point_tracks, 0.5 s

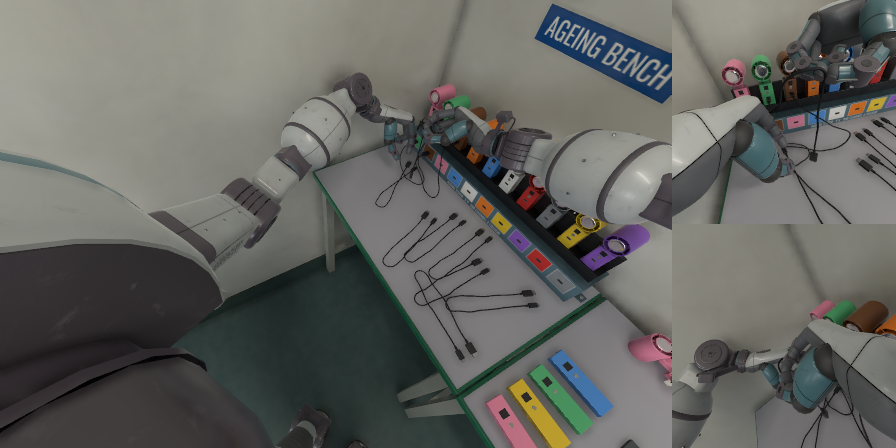R 235 -251 790, -89 8 46, 21 -81 55, 0, tips 25 49 134, 29 65 136, 9 56 78. L 211 -230 923, 27 78 57, -85 47 -25, 12, tips 21 -35 153, 23 -81 155, 8 -54 93. Base. Camera 743, 0 -57 -82
0: (470.0, 120.1, 0.735)
1: (421.3, 133.1, 0.785)
2: (421.7, 128.4, 0.796)
3: (0.025, 0.049, 0.134)
4: (0.029, 0.065, 0.136)
5: (0.009, 0.056, 0.078)
10: (395.8, 113.1, 0.854)
11: (397.4, 152.7, 0.919)
12: (405.3, 148.5, 0.927)
13: (0.021, -0.035, 0.153)
14: (0.023, -0.081, 0.155)
15: (0.008, -0.054, 0.093)
base: (0.000, 0.000, 0.000)

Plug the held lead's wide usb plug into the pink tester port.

0: (470.1, 120.0, 0.734)
1: (421.4, 133.1, 0.784)
2: (421.8, 128.4, 0.795)
3: (0.025, 0.058, 0.129)
4: (0.030, 0.055, 0.130)
10: (408.0, 131.5, 0.848)
11: (408.4, 170.1, 0.913)
12: (416.6, 166.2, 0.919)
15: (0.008, -0.054, 0.094)
